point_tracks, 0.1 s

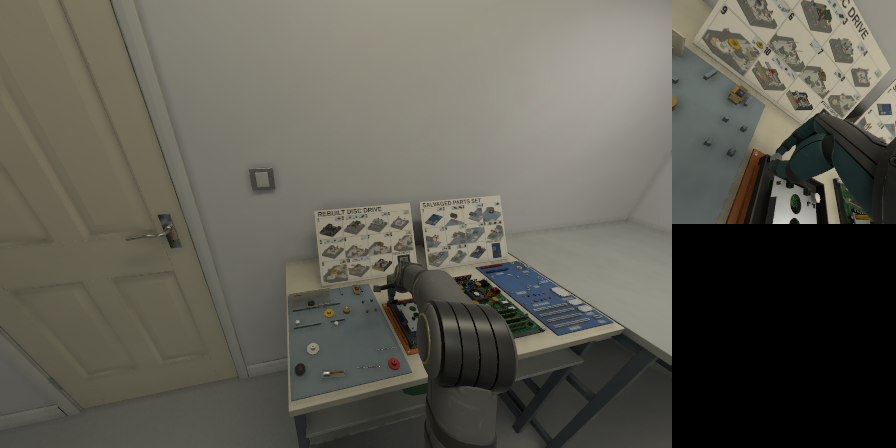R 183 246 757, 0 88 47, 8 -47 88, 0, tips 13 29 104, 13 50 105, 5 33 59. Base. Camera 629, 0 -89 -46
0: (393.8, 267.8, 0.701)
1: (389.6, 298.0, 0.749)
2: (388.9, 293.6, 0.766)
3: (0.013, 0.029, 0.104)
4: (0.013, 0.050, 0.105)
5: (0.005, 0.033, 0.059)
base: (0.000, 0.000, 0.000)

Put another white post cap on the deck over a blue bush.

0: (419.0, 275.8, 0.668)
1: (412.7, 306.9, 0.716)
2: (412.1, 302.0, 0.733)
3: (0.013, 0.035, 0.103)
4: (0.013, 0.045, 0.104)
5: (0.005, 0.033, 0.058)
